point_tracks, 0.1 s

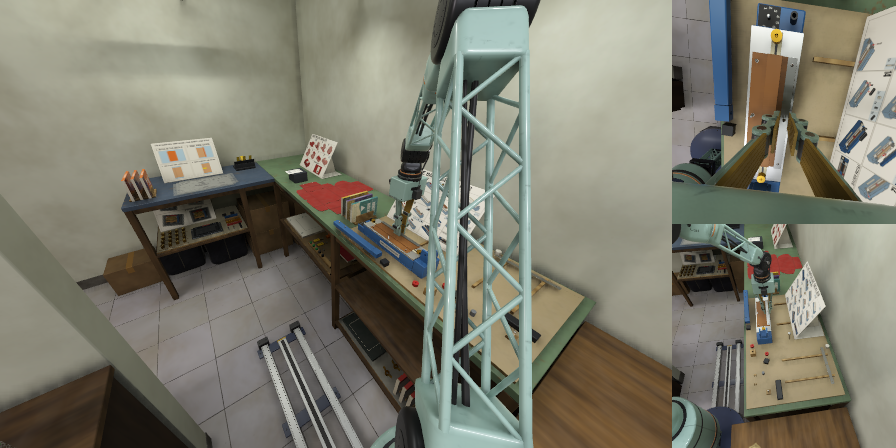R 281 23 991, 0 85 53, 85 -28 44, 15. Base. Camera 648, 0 -85 -53
0: (403.4, 203.9, 0.927)
1: (396.0, 229.4, 0.983)
2: (401.8, 227.1, 0.999)
base: (0.000, 0.000, 0.000)

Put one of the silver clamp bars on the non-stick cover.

0: (403.4, 203.9, 0.927)
1: (394.7, 229.9, 0.980)
2: (403.1, 226.6, 1.002)
